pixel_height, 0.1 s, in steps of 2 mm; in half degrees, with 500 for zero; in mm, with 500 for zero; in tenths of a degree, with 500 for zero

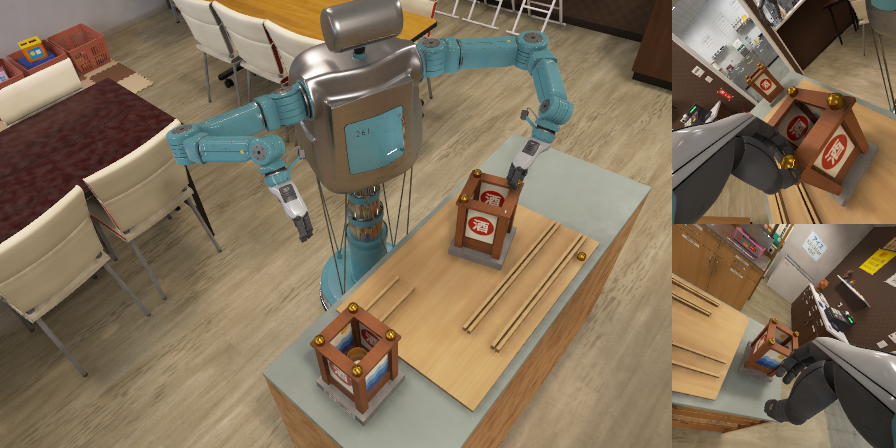R -181 946 883, 1 100 0, 42 0 -91, 35, tips 15 22 124, 24 72 125, 7 71 125. L 437 1047 1113, 0 100 1, 69 -1 72, 18, tips 16 -32 124, 23 -65 125, 7 -64 124. Base. Camera 2101, -7 73 68, 100 10 0

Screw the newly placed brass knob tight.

R300228578500500500501t500500500i499500500m500500500 L517180527500554500486t500486496i499507498m500507497 B500500500
